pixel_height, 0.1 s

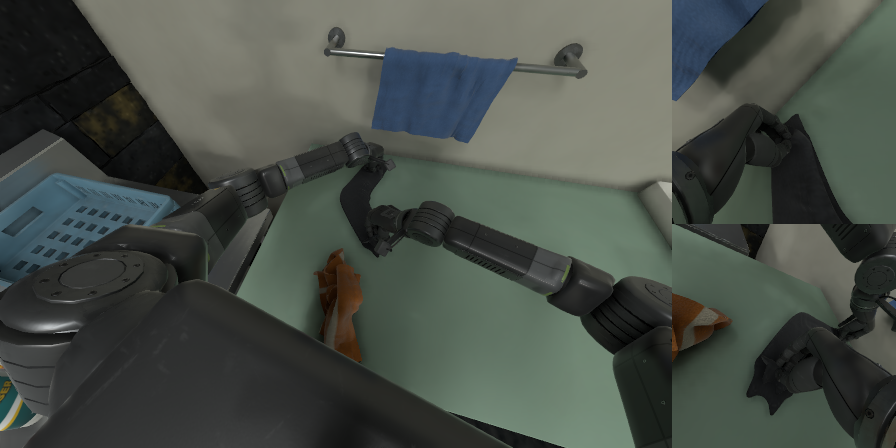R 104 559 331, -3 100 4, -56 -5 83, 0, tips 16 41 123, 21 57 126, 4 56 125, -12 55 122, -27 57 109. L 125 557 601, 10 98 16, -51 20 -83, 0, tips 17 -49 121, 21 -62 126, 4 -56 124, -13 -53 122, -28 -56 109. Base. Head 26 54. Camera 578, -1 83 55, 100 2 0

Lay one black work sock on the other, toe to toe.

R375235019500500500516t499489502i500503500m500506501r500506500l500504500 L373169020492500505500t501490496i499513495m500503499r500500500l500500500 B500500500
